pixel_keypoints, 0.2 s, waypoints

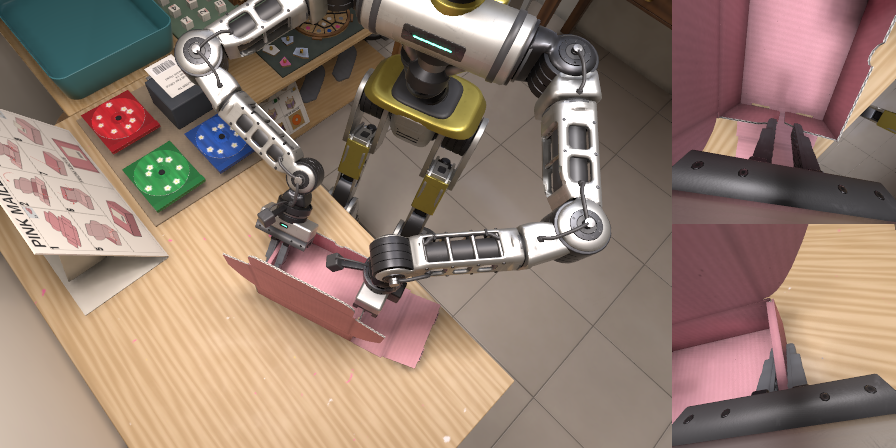R -131 87 938, -35 85 38, -89 -44 15, 9. L 69 143 882, -8 43 90, 46 -79 42, 22. Base. Camera 920, 7 -43 -90

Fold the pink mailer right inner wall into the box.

R452496526439570526430563525 L544580505539593506529624504 B500500500
